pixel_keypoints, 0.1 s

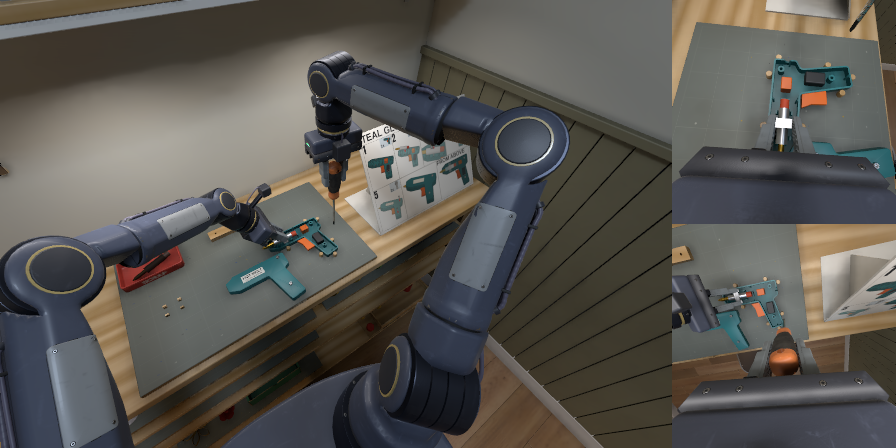R -5 -106 667, 0 65 76, 88 -35 31, 33. L -154 28 813, 48 29 83, 56 63 -54, 23. Base. Camera 1488, 0 -65 -76

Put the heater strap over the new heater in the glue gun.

R497360500493432507501428492 L415496504446518512443511496 B500500500
